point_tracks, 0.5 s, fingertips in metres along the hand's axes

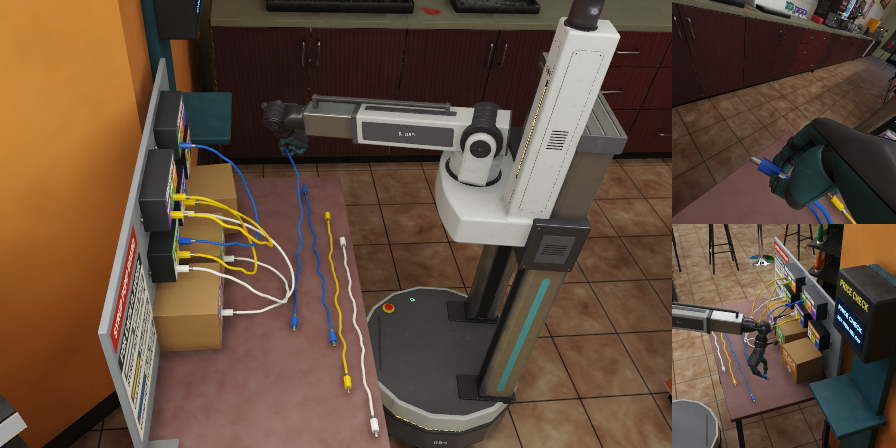R -157 -241 2022, -33 57 75, 85 -18 50, 9, tips 15 32 122, 24 58 122, 7 56 124, -8 29 64, -17 31 56. Base. Camera 2095, 6 -74 -66
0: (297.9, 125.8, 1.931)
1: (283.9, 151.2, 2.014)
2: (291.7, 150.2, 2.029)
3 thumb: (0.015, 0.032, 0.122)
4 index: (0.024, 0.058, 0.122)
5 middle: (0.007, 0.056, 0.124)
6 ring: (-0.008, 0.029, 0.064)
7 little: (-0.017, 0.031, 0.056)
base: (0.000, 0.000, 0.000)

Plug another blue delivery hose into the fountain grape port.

0: (302.5, 95.8, 1.879)
1: (286.6, 124.7, 1.953)
2: (290.6, 123.0, 1.967)
3 thumb: (0.017, 0.053, 0.114)
4 index: (0.022, 0.049, 0.119)
5 middle: (0.006, 0.045, 0.119)
6 ring: (-0.008, 0.029, 0.063)
7 little: (-0.017, 0.031, 0.057)
